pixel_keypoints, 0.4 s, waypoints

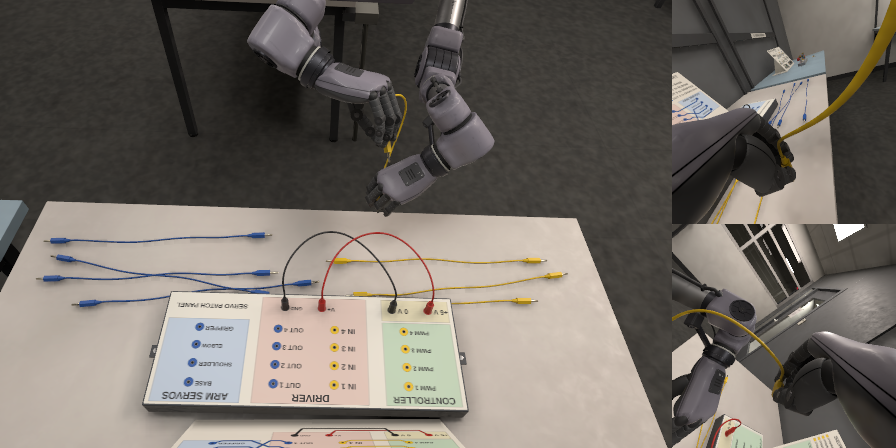R 77 -143 749, 36 83 43, 89 -17 -42, 0, tips 14 38 124, 21 59 126, 5 48 123, -11 50 122, -29 51 109. L 86 -57 963, -32 42 85, 84 -29 46, 5, tips 15 -35 124, 21 -55 125, 5 -55 125, -11 -51 122, -29 -52 110. Base. Camera 839, 4 -61 -79

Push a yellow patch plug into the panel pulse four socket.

R506296526518395547526396548t504516494i499485494m500500500r500500500l500500500 L588375424564437422556440423t502485495i499509496m500507497r500499500l500500500
